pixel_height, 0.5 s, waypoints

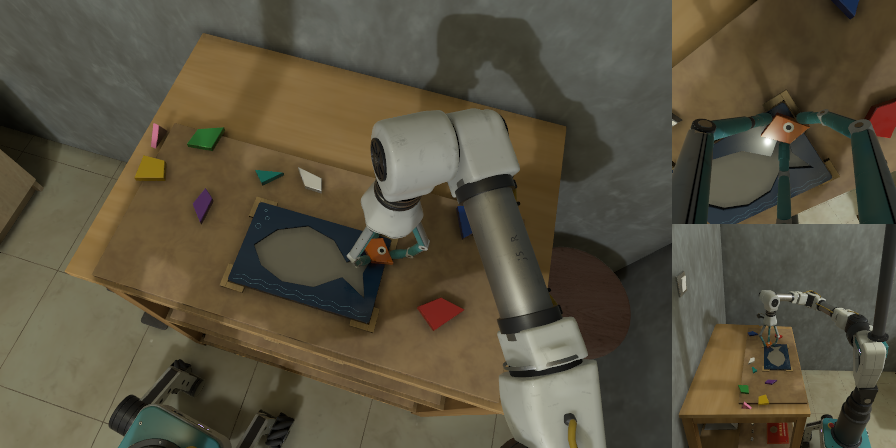R 89 695 261, 0 100 0, 19 0 -98, 38, tips 0 -25 200, 22 13 200, -23 13 200. Base. Camera 734, 2 92 40, 100 -3 0

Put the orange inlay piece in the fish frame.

R373243060500489500483t500504498i495498499m506496498 B500500500
